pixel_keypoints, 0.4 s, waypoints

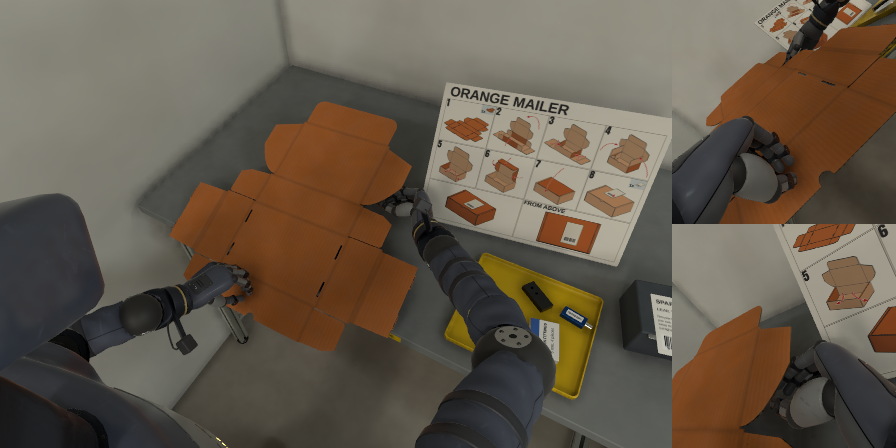R 113 -53 999, -72 -15 67, 58 -66 47, 8, tips 15 35 124, 21 58 126, 4 58 126, -12 59 122, -28 61 109. L -199 150 959, 37 33 87, -62 78 -3, 6, tips 15 -36 125, 21 -58 125, 4 -57 125, -12 -59 122, -28 -60 109. Base. Camera 1675, -7 -63 -78

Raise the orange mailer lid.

R596474500547468502552458499t500499500i500500499m500500500r500499500l500499500 L371577481404600484413582482t500501499i500500501m500498500r500499500l500500500 B500500500
